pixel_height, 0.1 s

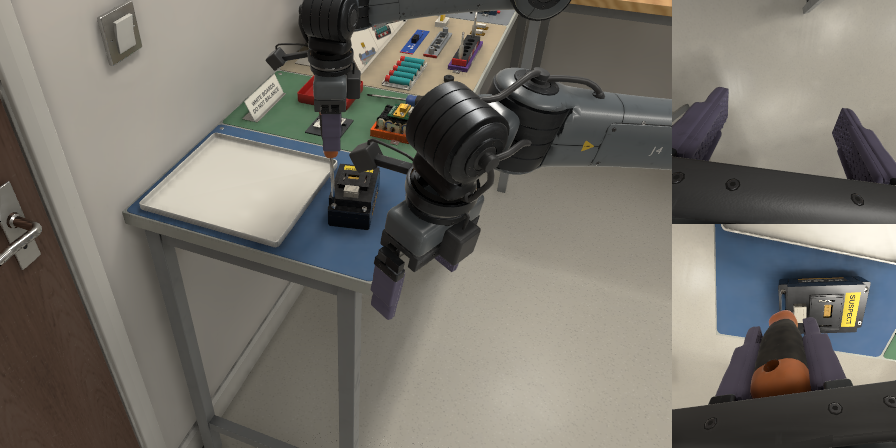R -13 552 888, 0 100 0, 4 0 100, 34. L 84 492 490, -8 99 13, 74 -2 67, 94. Base. Camera 742, -1 64 77, 100 1 0

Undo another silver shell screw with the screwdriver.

R331136190501553500466 L416279250 B500500500
